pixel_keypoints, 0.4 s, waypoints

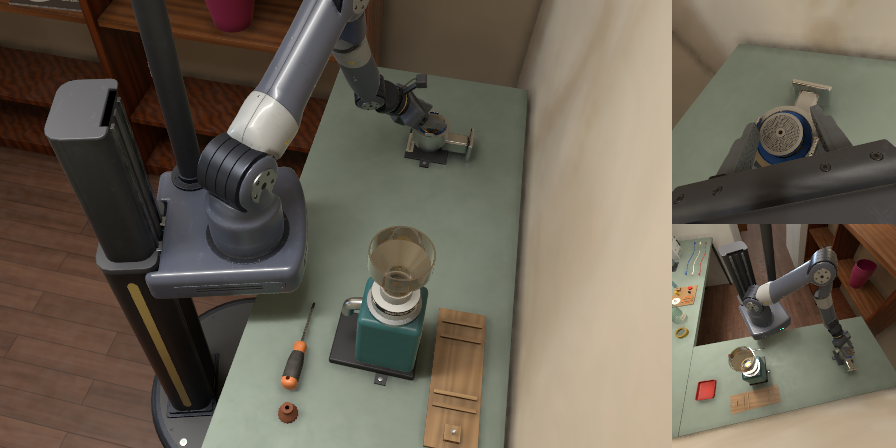R 242 -267 1538, 75 14 65, 37 73 -58, 62. Base. Camera 1164, 1 -61 -79

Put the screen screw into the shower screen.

R586356418603380428616397437
